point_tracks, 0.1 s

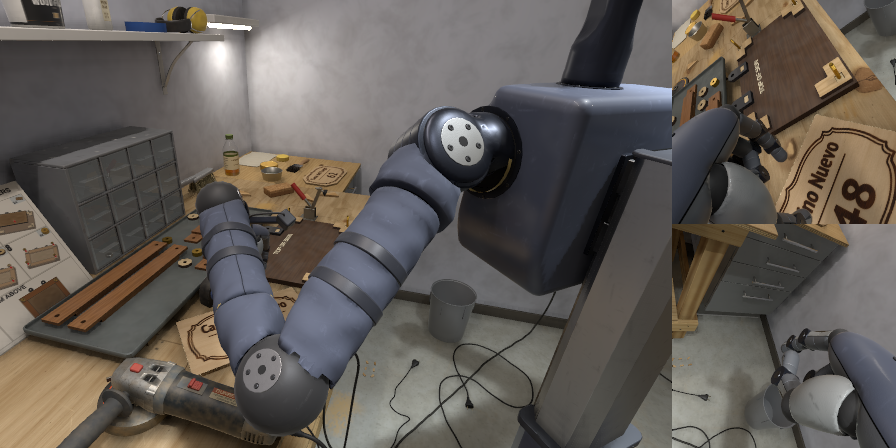R 566 -64 1184, -4 89 45, -57 -39 72, 0, tips 33 78 94, 29 109 122, 5 40 64, -10 38 59, -22 37 54. L -159 99 766, -3 90 44, -14 44 -89, 30, tips 15 -16 124, 15 -78 125, 7 -43 74, -10 -40 66, -21 -39 59. Base. Camera 586, 4 -89 -45
0: (523.5, 166.5, 1.130)
1: (516.4, 204.0, 1.177)
2: (510.6, 201.8, 1.192)
3: (0.033, 0.078, 0.094)
4: (0.029, 0.109, 0.122)
5: (0.005, 0.040, 0.064)
6: (-0.010, 0.038, 0.059)
7: (-0.022, 0.037, 0.054)
10: (253.7, 218.8, 0.713)
11: (253.4, 278.4, 0.744)
12: (261.3, 265.0, 0.788)
13: (0.015, -0.016, 0.124)
14: (0.015, -0.078, 0.125)
15: (0.007, -0.043, 0.074)
16: (-0.010, -0.040, 0.066)
17: (-0.021, -0.039, 0.059)
base: (0.000, 0.000, 0.000)

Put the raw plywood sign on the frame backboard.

0: (523.1, 166.5, 1.131)
1: (516.0, 204.0, 1.178)
2: (510.2, 201.8, 1.192)
3: (0.033, 0.078, 0.095)
7: (-0.022, 0.038, 0.055)
10: (253.2, 218.9, 0.714)
11: (253.0, 278.6, 0.744)
12: (261.0, 265.0, 0.789)
14: (0.015, -0.079, 0.125)
15: (0.007, -0.043, 0.075)
16: (-0.010, -0.041, 0.065)
base: (0.000, 0.000, 0.049)
